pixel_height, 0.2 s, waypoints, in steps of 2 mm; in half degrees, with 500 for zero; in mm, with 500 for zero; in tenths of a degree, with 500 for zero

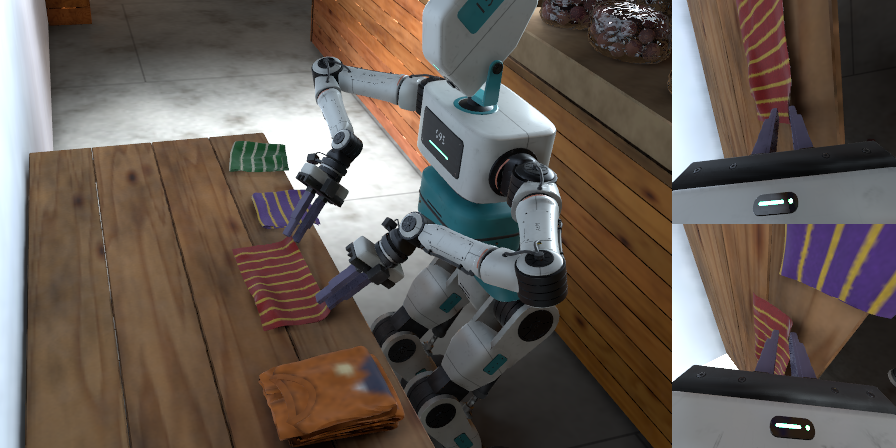R -47 1029 1579, -47 69 -55, 70 67 24, 20. L 37 1028 1327, -69 73 -1, 70 67 24, 20. Base. Camera 1864, 3 53 85, 100 -6 0

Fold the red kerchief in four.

R303225426505501485503 L338291426504500485503 B501500500
